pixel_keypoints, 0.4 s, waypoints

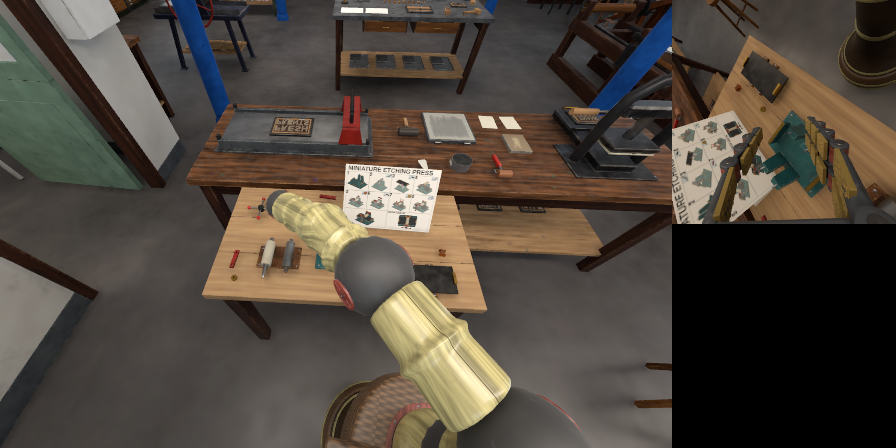R 14 69 896, 58 43 69, -65 76 8, 64. Base. Head 13 53. Camera 1034, 0 -60 -80

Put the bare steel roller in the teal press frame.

R458492536483512545462526545
